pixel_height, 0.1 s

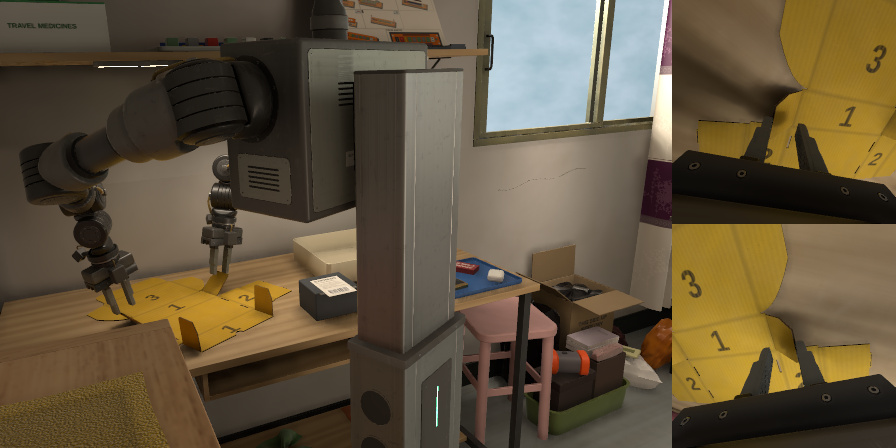R -344 528 1445, -14 98 -16, 62 21 76, 32. L -530 528 1213, 13 98 17, 61 -21 76, 32. Base. Camera 593, -1 27 96, 100 3 0

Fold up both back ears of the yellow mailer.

R209269075488499509498 L134296075513500490498 B500500500
